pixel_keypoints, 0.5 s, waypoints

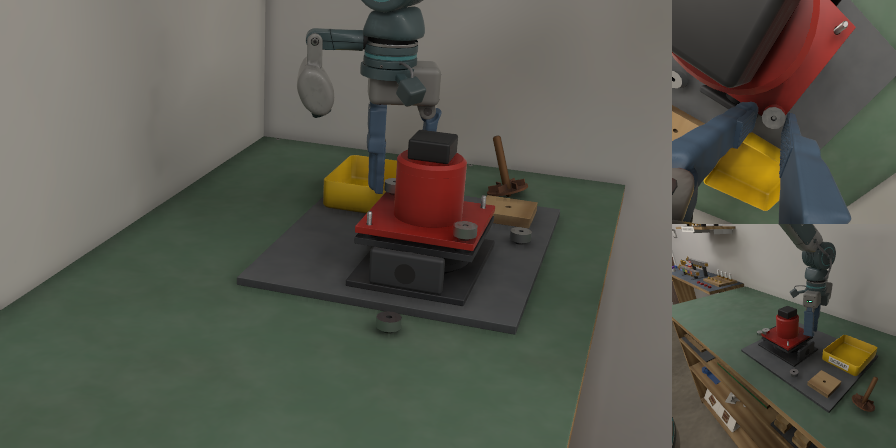R 58 -53 1258, -4 93 36, -100 -3 -4, 34. Camera 488, 4 -93 -36

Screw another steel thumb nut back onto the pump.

R552300486556434504537452470
